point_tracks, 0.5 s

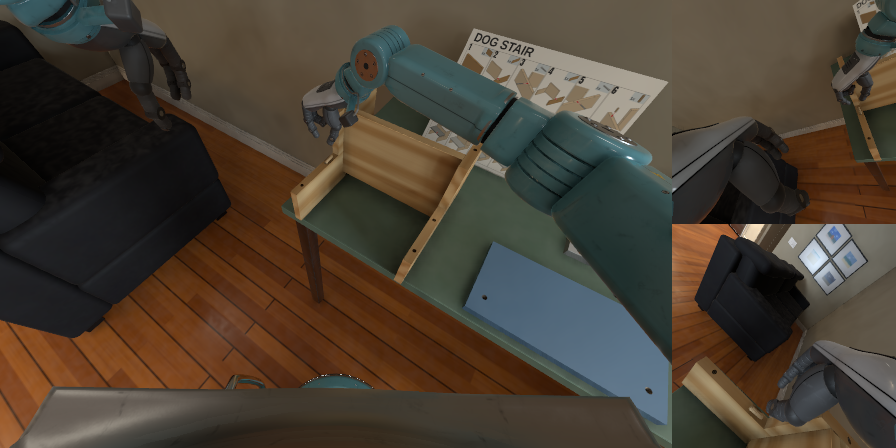R -28 -191 592, 1 47 88, -83 -49 27, 11, tips 15 28 124, 15 65 126, 7 43 74. L -238 -174 396, 0 57 82, -1 82 -57, 59, tips 16 -9 124, 21 -83 125, 4 -83 125. Base. Camera 1369, 0 -56 -83
0: (318.6, 84.0, 0.486)
1: (327.8, 137.9, 0.587)
2: (316.1, 132.1, 0.596)
3: (0.015, 0.028, 0.124)
4: (0.015, 0.065, 0.126)
5: (0.007, 0.043, 0.074)
10: (117.8, 1.4, 0.297)
11: (161.6, 120.0, 0.373)
12: (180.6, 89.0, 0.418)
13: (0.016, -0.009, 0.124)
14: (0.021, -0.083, 0.125)
15: (0.004, -0.083, 0.125)
base: (0.000, 0.000, 0.000)

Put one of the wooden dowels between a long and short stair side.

0: (311.3, 88.6, 0.480)
1: (326.1, 139.5, 0.584)
2: (314.0, 133.7, 0.593)
3: (0.015, 0.026, 0.125)
4: (0.015, 0.068, 0.126)
5: (0.006, 0.043, 0.074)
10: (117.9, 1.5, 0.297)
11: (161.7, 120.1, 0.374)
12: (180.6, 89.0, 0.418)
13: (0.015, -0.009, 0.124)
